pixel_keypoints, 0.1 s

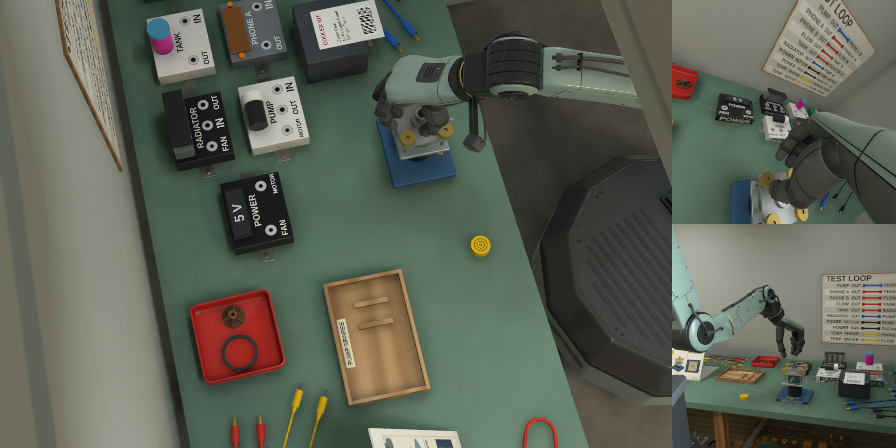R 114 -157 1569, 0 35 94, -92 -38 14, 31, tips 19 31 149, 31 81 150, 8 81 150, -14 48 79. Base. Camera 1591, 1 -35 -94

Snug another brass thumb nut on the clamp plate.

R577280498589340500553332497t500500500i500501500m500501500r500500500 B500500500
